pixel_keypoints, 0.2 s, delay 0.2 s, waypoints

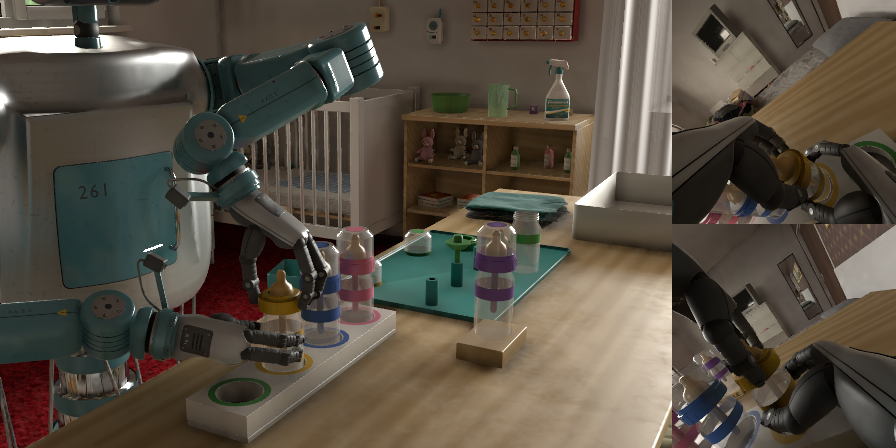R -73 149 1068, 75 8 66, 63 19 -75, 48, tips 15 14 124, 21 77 125, 5 77 125. L -72 94 1055, 1 97 26, -97 -5 24, 50, tips 16 -13 124, 22 -78 125, 4 -79 125. Base. Camera 1291, -1 -97 -25

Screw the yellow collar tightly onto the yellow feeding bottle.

R367667499432658495456676505t503541487i499472492m500484495 L441473501436596516452616486t502469493i499519496m500511497 B500501500
